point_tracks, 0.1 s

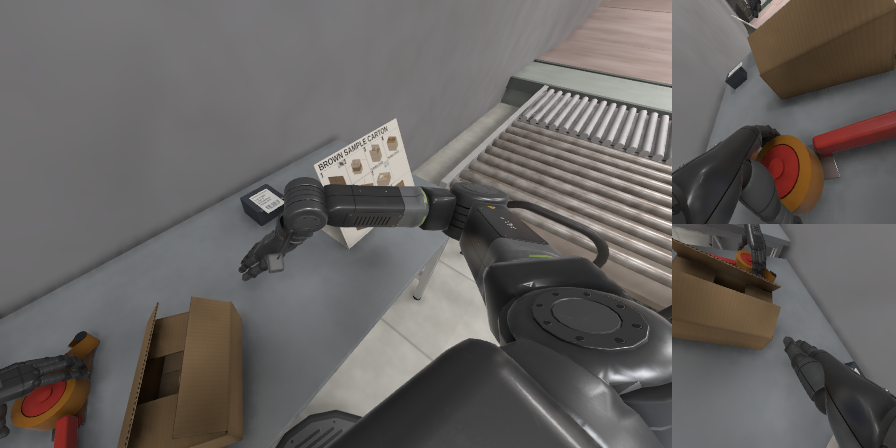R -113 115 587, 20 72 67, -94 -4 33, 30, tips 56 104 74, 27 144 97, 4 153 102, -18 145 97, -39 123 85. L -605 371 555, 0 69 72, -63 56 -54, 96, tips 15 22 118, 21 -116 119, 4 -116 120, -12 -117 116, -28 -112 96. Base. Head -32 46. Camera 701, 0 -69 -72
0: (263.2, 238.4, 0.506)
1: (293.9, 276.3, 0.578)
2: (274.1, 273.8, 0.595)
3: (0.056, 0.104, 0.074)
4: (0.027, 0.144, 0.097)
5: (0.004, 0.153, 0.102)
6: (-0.018, 0.145, 0.097)
7: (-0.039, 0.123, 0.085)
10: (-6.8, 385.4, 0.469)
11: (10.4, 426.9, 0.524)
12: (78.2, 375.9, 0.586)
13: (0.015, 0.022, 0.118)
14: (0.021, -0.116, 0.119)
15: (0.004, -0.116, 0.120)
16: (-0.012, -0.117, 0.116)
17: (-0.028, -0.112, 0.096)
base: (0.000, 0.000, 0.000)
head: (-0.560, 0.803)

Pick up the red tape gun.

0: (263.2, 238.4, 0.506)
1: (293.8, 276.3, 0.578)
2: (274.2, 273.9, 0.595)
3: (0.055, 0.104, 0.075)
5: (0.004, 0.154, 0.102)
10: (-6.7, 385.3, 0.469)
11: (10.6, 426.7, 0.524)
12: (78.3, 375.8, 0.586)
13: (0.015, 0.013, 0.122)
14: (0.021, -0.106, 0.124)
15: (0.004, -0.104, 0.125)
16: (-0.012, -0.103, 0.122)
17: (-0.028, -0.102, 0.104)
head: (-0.558, 0.803)
